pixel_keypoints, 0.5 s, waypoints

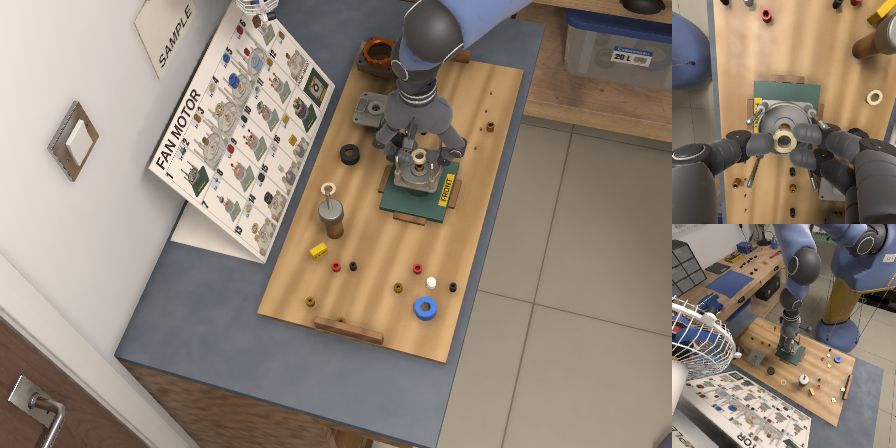R 147 -118 1453, 10 49 86, -95 -21 24, 18, tips 0 -22 159, 15 19 160, -15 17 160. Base. Camera 1330, -10 -49 -87

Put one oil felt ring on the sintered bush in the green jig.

R582349513588411513576406511t500503499i500497499m500497499 B500500500
